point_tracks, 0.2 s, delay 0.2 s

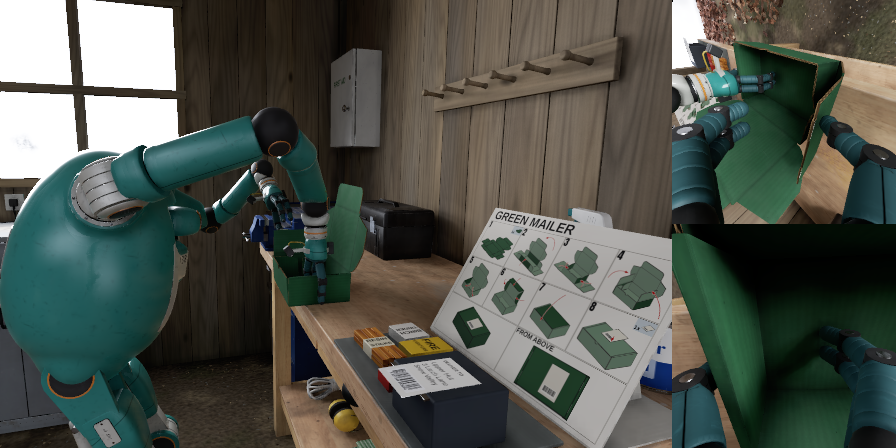R -51 180 1128, 1 99 15, -30 -14 94, 73, tips 0 -45 146, 12 44 146, -12 45 147. L -158 5 1317, 37 79 -49, -22 59 78, 73, tips 0 46 146, 12 -44 147, -12 -44 146. Base. Camera 375, 1 -99 -16
0: (315.0, 246.7, 1.109)
1: (320.4, 297.1, 1.084)
2: (311.3, 286.7, 1.171)
3: (0.000, -0.045, 0.146)
4: (0.012, 0.044, 0.146)
5: (-0.012, 0.045, 0.147)
10: (271.5, 195.0, 1.376)
11: (281.5, 233.4, 1.353)
12: (285.3, 215.7, 1.281)
13: (0.000, 0.046, 0.146)
14: (0.012, -0.044, 0.147)
15: (-0.012, -0.044, 0.146)
base: (0.000, 0.000, 0.000)

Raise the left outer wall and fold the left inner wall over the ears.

0: (314.5, 250.4, 1.114)
1: (320.4, 300.9, 1.082)
2: (311.0, 290.7, 1.175)
3: (0.000, -0.046, 0.146)
4: (0.012, 0.053, 0.148)
5: (-0.012, 0.047, 0.147)
10: (274.2, 192.9, 1.332)
11: (284.6, 232.3, 1.308)
12: (288.6, 214.2, 1.237)
13: (0.000, 0.043, 0.145)
